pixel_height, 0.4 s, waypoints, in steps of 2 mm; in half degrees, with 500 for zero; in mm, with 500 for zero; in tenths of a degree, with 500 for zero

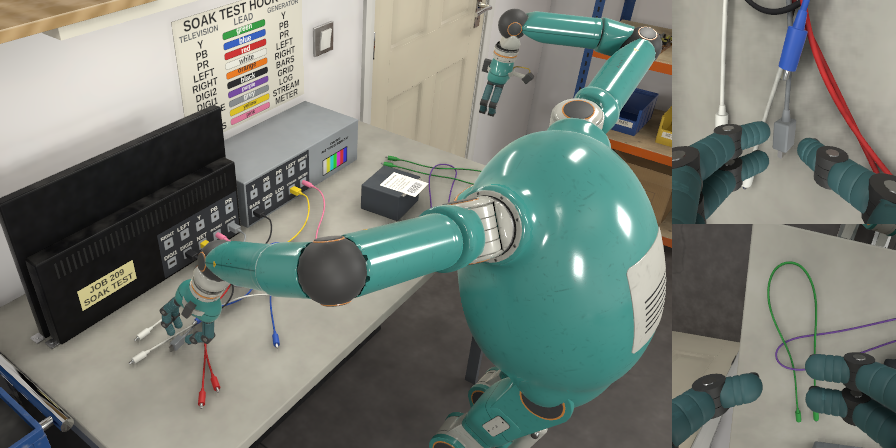R 409 734 1570, -9 99 5, -42 1 -91, 26, tips 0 -22 130, 12 21 131, -12 21 130. L -291 892 907, -42 89 18, 79 45 -41, 19, tips 0 18 145, 12 -18 146, -12 -18 146. Base. Camera 1785, 0 57 82, 100 -1 0

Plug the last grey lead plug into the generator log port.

R489110525500500500501t500500500i500500500m500500500 L183339436501501502484t500489496i500509498m500508498 B500500500
